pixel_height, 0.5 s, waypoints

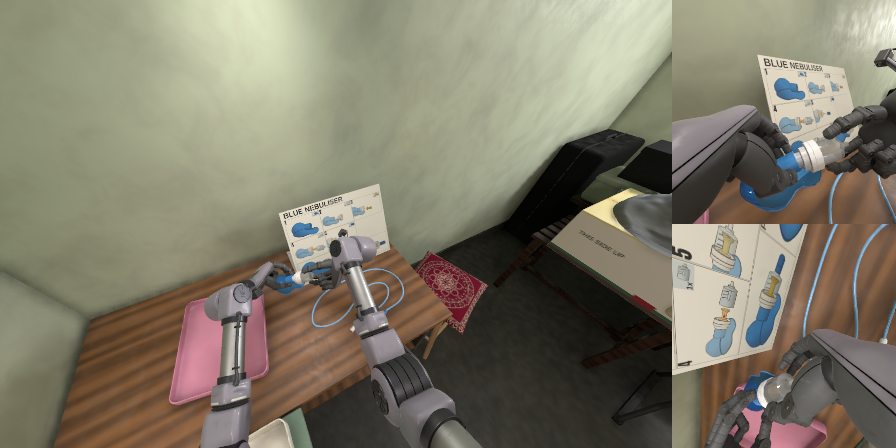R -88 648 419, -95 30 -5, 29 95 12, 46, tips 15 16 125, 23 78 126, 5 78 125, -11 40 66, -27 37 59. L -160 661 415, 67 71 22, 11 20 -97, 20, tips 14 -27 124, 22 -62 125, 5 -63 125, -12 -43 56, -28 -40 51. Base. Head -13 44. Camera 787, 0 70 72, 100 0 0

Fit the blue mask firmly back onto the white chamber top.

R309274139500500499483t500508500i499489500m500490500r500500500l500500500 L287278126500500500486t507464484i498519493m500517492r500501500l500500500 B500500500 E500500
